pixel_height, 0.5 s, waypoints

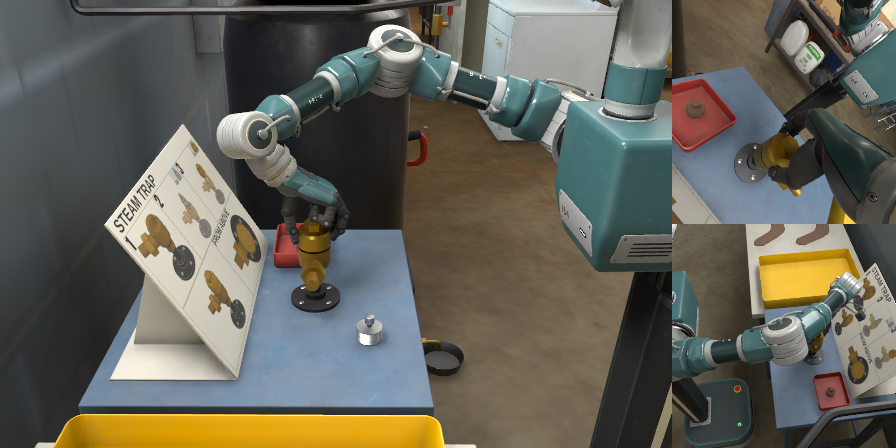R -42 486 905, 0 100 0, 94 0 33, 49, tips 15 15 124, 24 78 125, 6 79 125, -10 43 56, -22 41 51. Base. Camera 619, 0 46 89, 100 1 0

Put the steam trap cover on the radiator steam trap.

R313231138500631501486t503542486i497477495m499477493r500499500l500500500 B500500500
